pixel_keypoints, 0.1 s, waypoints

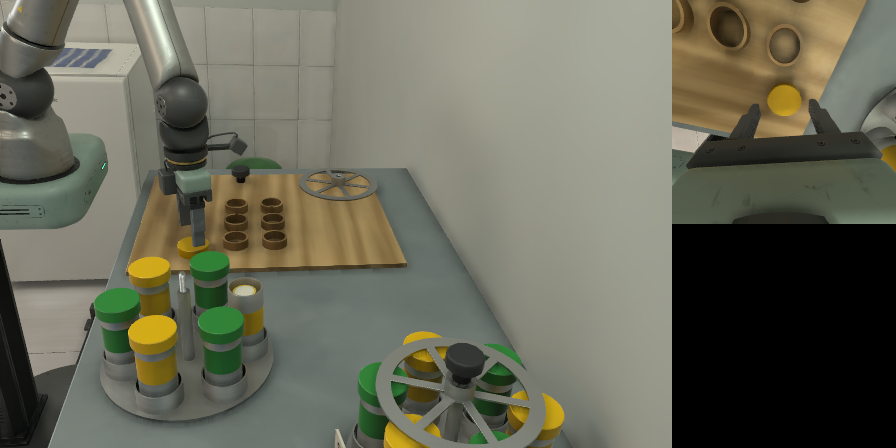R -250 8 1048, -5 88 47, 47 44 -77, 70. Base. Camera 1414, 5 -88 -47

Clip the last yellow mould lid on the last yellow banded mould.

R351409500349489500364523500 B500499500
